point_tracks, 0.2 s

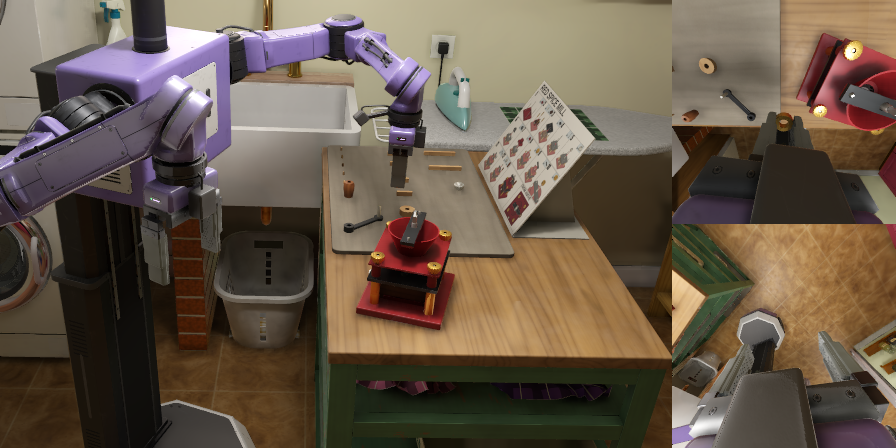R -207 46 1031, -4 88 48, -53 39 -76, 94. L 130 -95 1557, -5 87 48, -15 47 -87, 23. Base. Camera 851, 4 -88 -48
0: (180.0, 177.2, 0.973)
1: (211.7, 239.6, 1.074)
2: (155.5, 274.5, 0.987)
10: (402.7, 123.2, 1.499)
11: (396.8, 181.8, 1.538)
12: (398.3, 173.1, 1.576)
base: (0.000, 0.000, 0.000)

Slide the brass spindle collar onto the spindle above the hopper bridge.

0: (179.9, 177.2, 0.973)
1: (211.7, 239.6, 1.073)
2: (155.5, 274.5, 0.987)
10: (412.7, 124.0, 1.427)
11: (406.9, 183.1, 1.476)
12: (407.3, 178.8, 1.494)
